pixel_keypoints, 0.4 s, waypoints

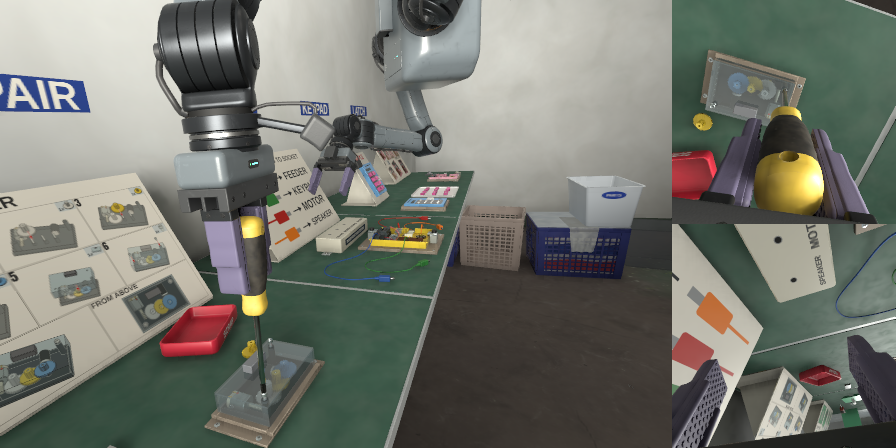R -23 -97 1000, -27 92 -30, 84 7 -53, 94. L -91 48 363, 8 96 26, -28 27 -92, 36. Base. Camera 320, -7 -96 -25

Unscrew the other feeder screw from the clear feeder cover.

R502393501 L394397505414578555406570457 B500500500
